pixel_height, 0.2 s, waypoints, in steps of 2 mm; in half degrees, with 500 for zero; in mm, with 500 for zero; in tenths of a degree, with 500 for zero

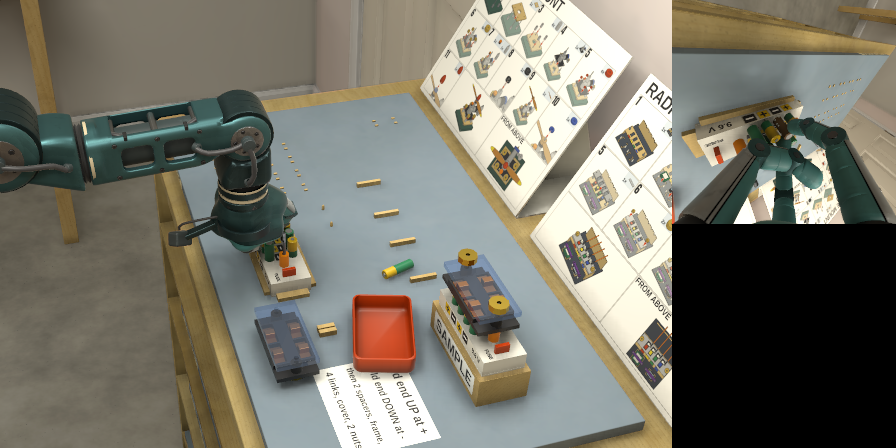R -84 830 1073, 9 77 64, 11 -64 76, 21, tips 0 29 105, 12 7 153, -12 7 153. Base. Camera 1737, 1 61 80, 100 -2 0

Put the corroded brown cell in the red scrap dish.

R260225457500500500485t500500500i488492493m512493494 B500500500
